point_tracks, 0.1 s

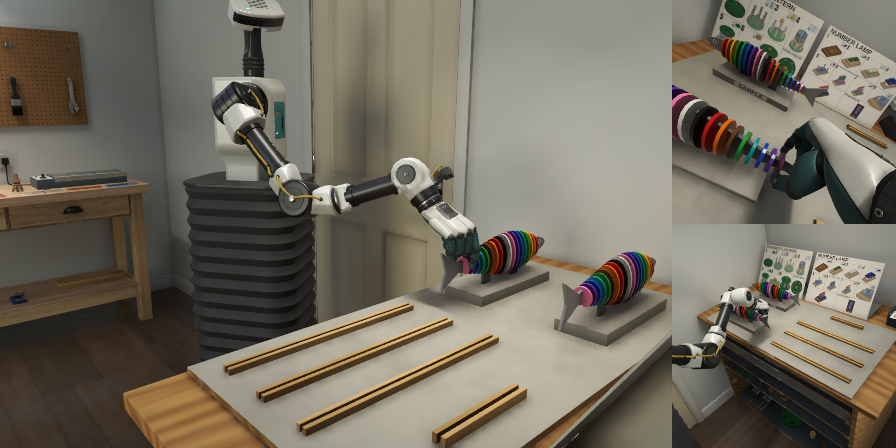R 279 81 1152, 20 92 33, 62 14 -77, 18, tips 15 24 124, 15 69 125, 6 44 62, -10 42 56, -22 42 51. Base. Camera 439, -1 -98 -22
0: (454.9, 209.1, 1.112)
1: (454.8, 258.2, 1.167)
2: (468.7, 261.6, 1.138)
3: (0.015, 0.024, 0.124)
4: (0.015, 0.069, 0.125)
5: (0.006, 0.044, 0.062)
6: (-0.010, 0.042, 0.056)
7: (-0.022, 0.042, 0.051)
base: (0.000, 0.000, 0.000)

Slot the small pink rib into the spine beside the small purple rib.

0: (455.5, 208.7, 1.112)
1: (457.9, 258.4, 1.161)
2: (466.6, 260.5, 1.143)
3: (0.016, 0.024, 0.124)
4: (0.015, 0.068, 0.125)
6: (-0.011, 0.042, 0.056)
